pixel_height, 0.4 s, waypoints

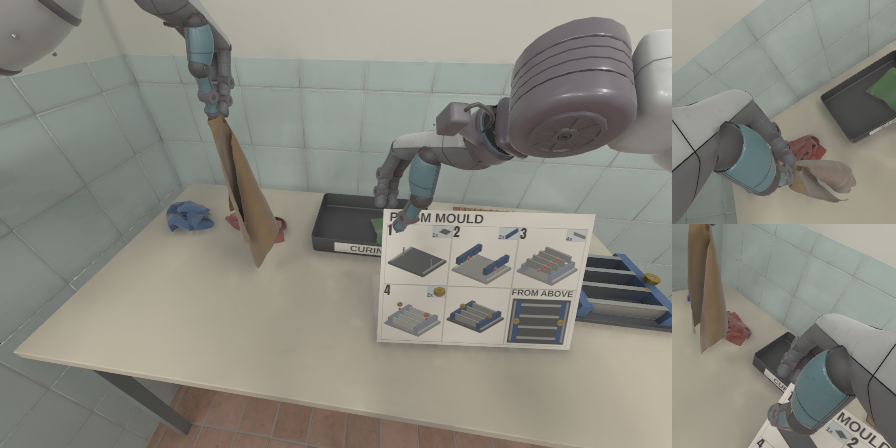R 96 265 353, -24 97 0, -25 -6 97, 40, tips 21 28 153, 30 88 155, 6 88 155. L -216 143 500, -3 98 -20, -13 -20 -97, 0, tips 21 -46 154, 30 -65 155, 6 -61 155. Base. Head 6 40. Camera 590, 0 64 77, 100 0 0

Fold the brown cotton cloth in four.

R373209314498522516500t500500500i500499500m500499500 L213104447505491500501t504470488i498518492m501509495 B500500500
